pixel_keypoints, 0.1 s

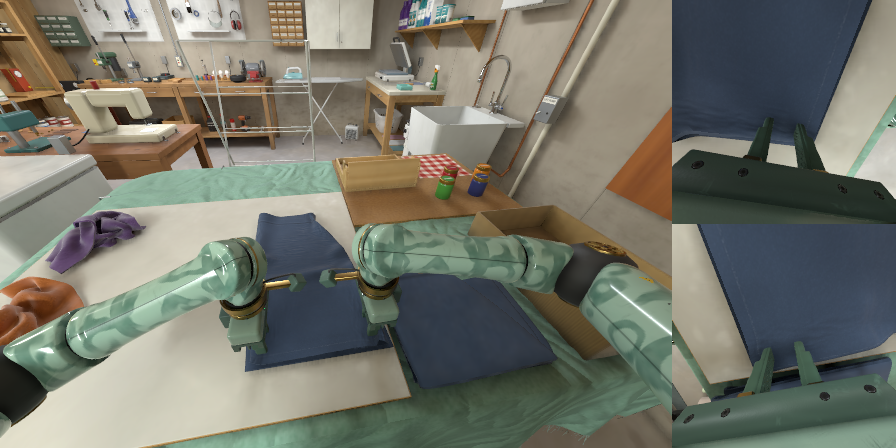R 70 202 480, 0 79 62, -17 -61 78, 30. L -145 224 452, 0 79 61, 16 61 -78, 30. Base. Head -8 38. Camera 1276, 0 -79 -62

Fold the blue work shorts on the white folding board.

R540583485536656486529623487 L409609487423683488426646489 B500500500
